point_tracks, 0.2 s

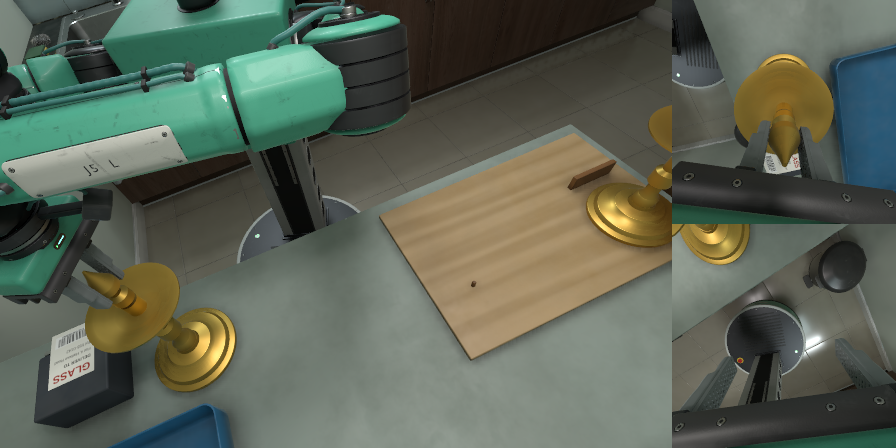R -424 -74 593, 14 58 80, -99 11 10, 110. L -300 82 463, 14 59 80, -3 81 -59, 31. Camera 642, -13 -58 -80
0: (19.6, 120.4, 0.497)
1: (117.2, 174.0, 0.587)
2: (45.6, 183.2, 0.600)
10: (28.1, 234.4, 0.368)
11: (96.3, 304.3, 0.448)
12: (112.3, 268.7, 0.478)

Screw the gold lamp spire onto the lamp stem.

0: (19.6, 120.3, 0.497)
1: (117.2, 173.9, 0.587)
2: (45.6, 183.2, 0.600)
10: (30.2, 235.3, 0.370)
11: (101.2, 293.2, 0.461)
12: (110.2, 279.5, 0.472)
